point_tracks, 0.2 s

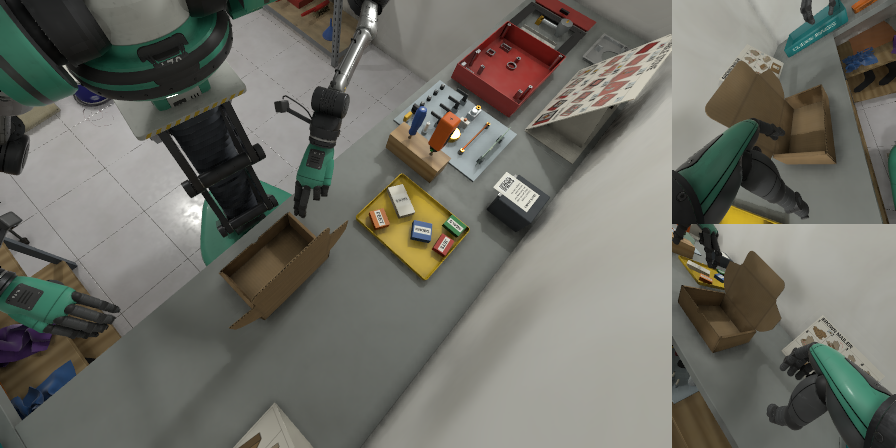R -464 163 609, 20 45 87, 93 20 -32, 53, tips 15 13 124, 21 81 125, 4 81 125, -12 81 122, -27 83 110. L -70 -77 766, -9 45 89, 26 -85 46, 96, tips 15 13 123, 23 -104 125, 6 -106 125, -10 -40 66, -22 -39 59. Base. Camera 1673, 6 -38 -92
0: (34.5, 290.4, 0.505)
1: (85.8, 300.8, 0.621)
2: (111.3, 311.5, 0.598)
3: (0.015, 0.013, 0.124)
4: (0.021, 0.081, 0.125)
5: (0.004, 0.081, 0.125)
6: (-0.012, 0.081, 0.122)
7: (-0.027, 0.083, 0.110)
10: (307.1, 161.2, 0.659)
11: (313.6, 173.5, 0.792)
12: (299.2, 211.4, 0.739)
13: (0.015, 0.013, 0.123)
14: (0.023, -0.104, 0.125)
15: (0.006, -0.106, 0.125)
16: (-0.010, -0.040, 0.066)
17: (-0.022, -0.039, 0.059)
base: (0.000, 0.000, 0.000)

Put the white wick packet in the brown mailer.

0: (34.4, 290.4, 0.505)
1: (85.7, 300.8, 0.621)
2: (111.3, 311.6, 0.598)
10: (314.7, 159.9, 0.668)
11: (315.8, 172.1, 0.800)
12: (311.7, 209.9, 0.749)
13: (0.015, 0.005, 0.125)
14: (0.023, -0.096, 0.126)
15: (0.006, -0.098, 0.125)
16: (-0.010, -0.041, 0.066)
